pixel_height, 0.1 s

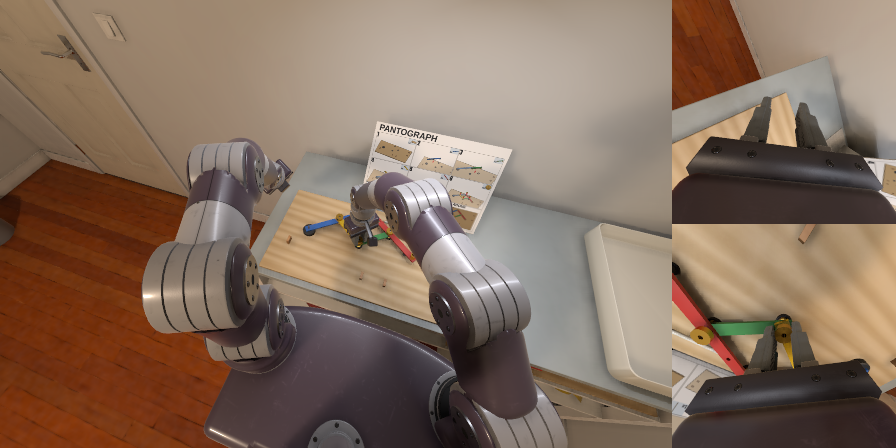R 76 780 446, 0 100 0, -90 1 -44, 23. L -179 660 595, -5 79 61, 72 -40 57, 36. Base. Head 19 57. Camera 837, 0 84 54, 100 0 0

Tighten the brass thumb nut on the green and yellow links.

R358238056500558501477 L279179176 B500500500
